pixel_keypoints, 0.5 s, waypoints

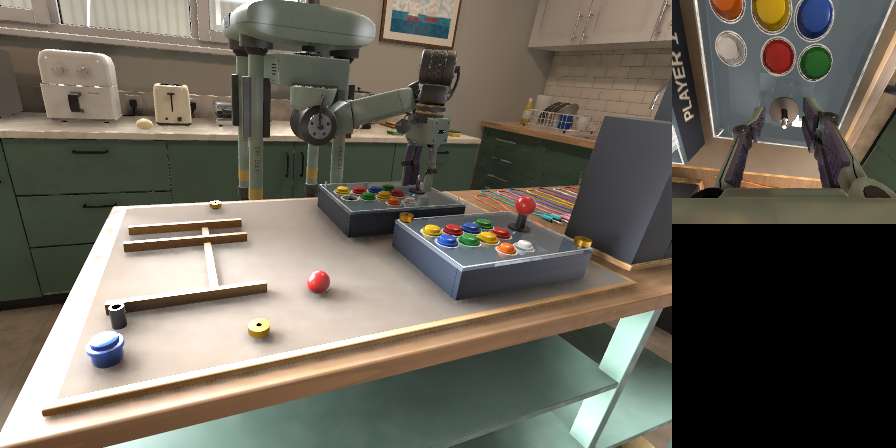R 194 -101 854, -8 92 38, -50 -36 78, 47. Base. Camera 305, 8 -92 -38

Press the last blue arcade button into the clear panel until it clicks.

R583333396 B500500500
